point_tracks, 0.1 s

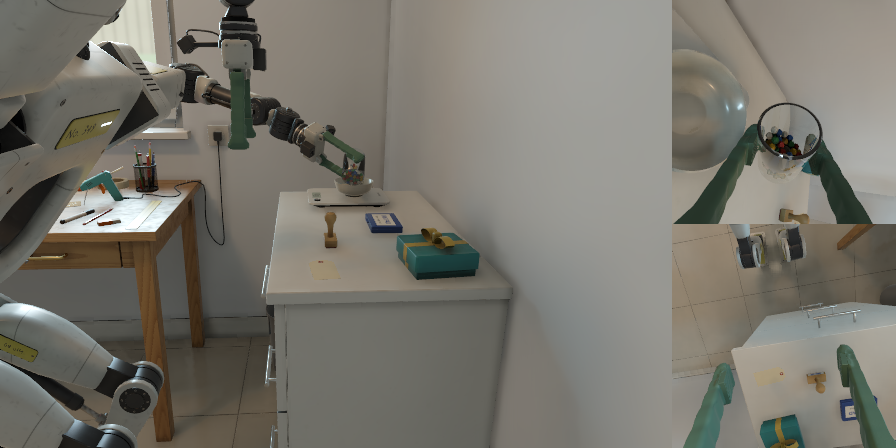R -168 -157 873, -2 95 31, -8 -31 95, 124. L 49 -147 1262, 77 53 -35, 12 -66 -74, 55. Camera 1190, 1 -95 -30
0: (239.1, 66.1, 0.837)
1: (237.2, 141.9, 0.805)
2: (245.8, 130.9, 0.942)
10: (318.6, 144.9, 1.304)
11: (355.8, 155.7, 1.234)
12: (351.6, 177.3, 1.289)

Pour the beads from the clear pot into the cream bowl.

0: (239.1, 66.1, 0.836)
1: (237.2, 141.9, 0.805)
2: (245.8, 131.0, 0.941)
10: (319.2, 145.7, 1.305)
11: (356.7, 156.6, 1.239)
12: (352.2, 176.5, 1.285)
